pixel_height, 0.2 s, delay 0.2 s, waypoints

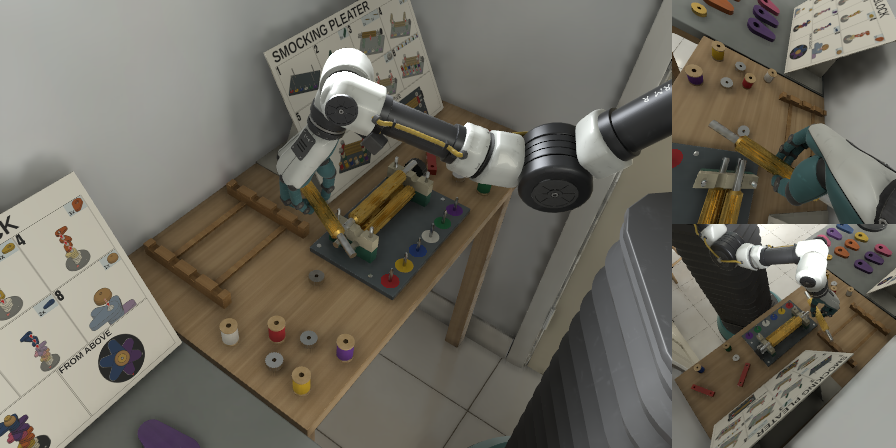R -10 675 722, 20 95 22, -85 29 -45, 18, tips 15 31 124, 23 64 126, 6 64 125, -10 42 56, -22 42 51. Base. Camera 789, 2 71 70, 100 -3 0

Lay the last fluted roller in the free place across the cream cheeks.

R332188127510456490486t502520493i498489497m500490496r500500500l501499501 B500500500
